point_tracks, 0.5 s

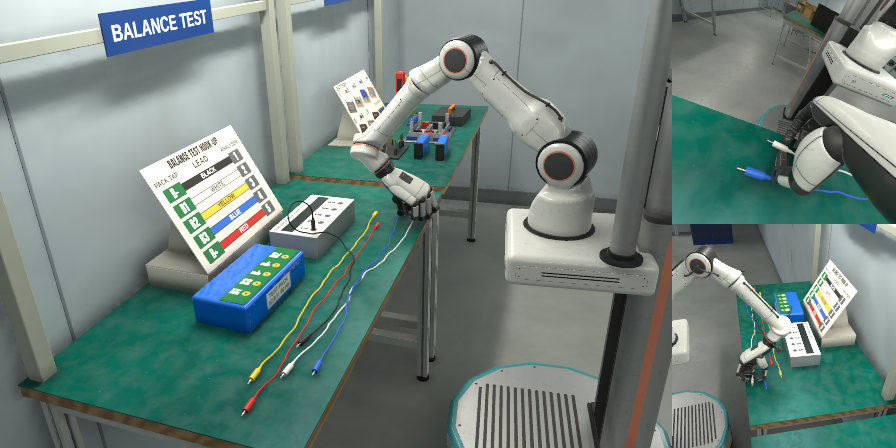R 257 -16 1829, 16 80 58, 89 15 -44, 5, tips 25 47 154, 25 86 156, 9 62 105, -14 57 94, -30 56 84. Base. Camera 756, -5 -91 -42
0: (412.8, 186.6, 1.759)
1: (412.0, 217.4, 1.835)
2: (419.4, 218.5, 1.824)
3: (0.025, 0.047, 0.154)
4: (0.025, 0.086, 0.156)
5: (0.009, 0.062, 0.105)
6: (-0.014, 0.057, 0.094)
7: (-0.030, 0.056, 0.084)
base: (0.000, 0.000, 0.000)

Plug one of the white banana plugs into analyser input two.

0: (412.8, 186.8, 1.760)
1: (412.8, 217.7, 1.834)
2: (418.7, 218.6, 1.825)
3: (0.025, 0.054, 0.154)
4: (0.026, 0.080, 0.157)
5: (0.009, 0.062, 0.106)
6: (-0.014, 0.057, 0.093)
